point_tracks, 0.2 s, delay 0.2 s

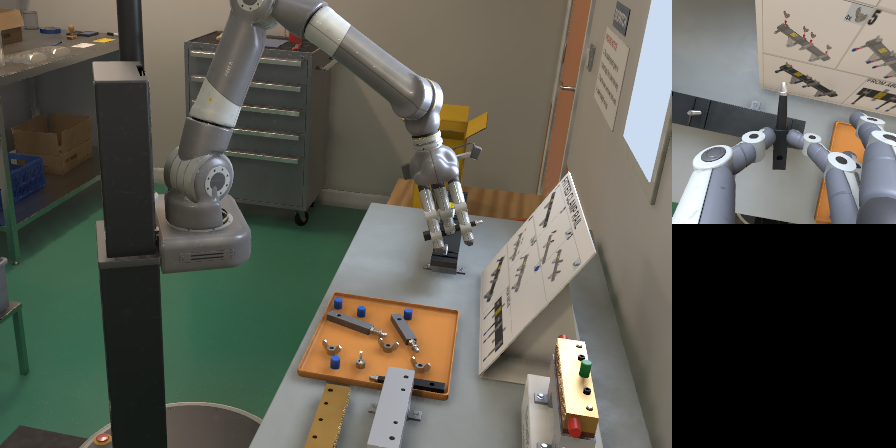R 239 0 1564, 28 91 32, -4 34 -94, 13, tips 0 -23 175, 30 94 176, 0 13 177, -30 95 176. Base. Camera 730, 5 -92 -38
0: (434.0, 170.6, 1.526)
1: (446.4, 220.3, 1.580)
2: (448.0, 225.7, 1.549)
3: (0.000, -0.023, 0.175)
4: (0.030, 0.094, 0.176)
5: (0.000, 0.013, 0.177)
6: (-0.030, 0.095, 0.176)
base: (0.000, 0.000, 0.000)

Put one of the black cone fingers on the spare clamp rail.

0: (433.1, 165.0, 1.554)
1: (444.4, 214.9, 1.604)
2: (448.0, 217.3, 1.585)
3: (0.000, 0.001, 0.165)
5: (0.000, -0.022, 0.157)
